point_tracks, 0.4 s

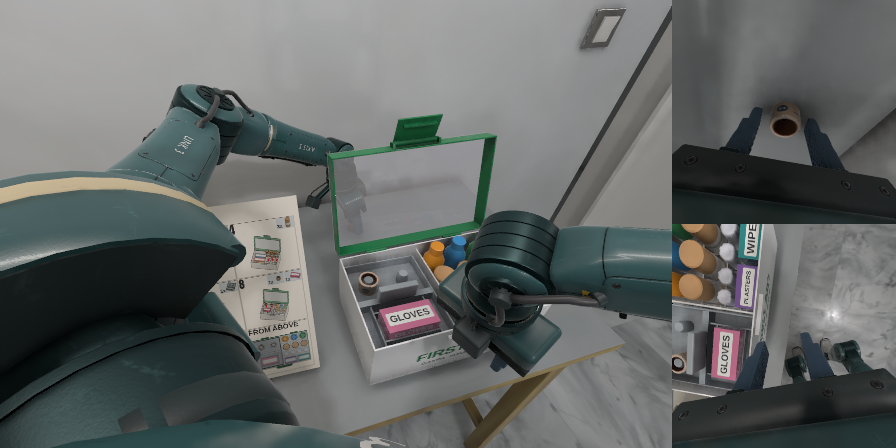R 187 157 419, 21 62 75, 59 53 -60, 42. L 44 -5 822, 21 66 72, -38 -62 69, 54. Base. Head 48 41. Camera 563, 0 -75 -66
0: (494.9, 304.5, 0.329)
1: (460.5, 327.2, 0.438)
2: (501.9, 363.5, 0.401)
10: (343.2, 185.6, 0.736)
11: (346.4, 212.2, 0.848)
12: (358.6, 230.3, 0.797)
base: (0.000, 0.000, 0.000)
head: (0.839, 0.721)

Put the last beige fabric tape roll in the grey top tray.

10: (343.1, 185.6, 0.736)
11: (346.8, 212.9, 0.846)
12: (357.9, 229.4, 0.799)
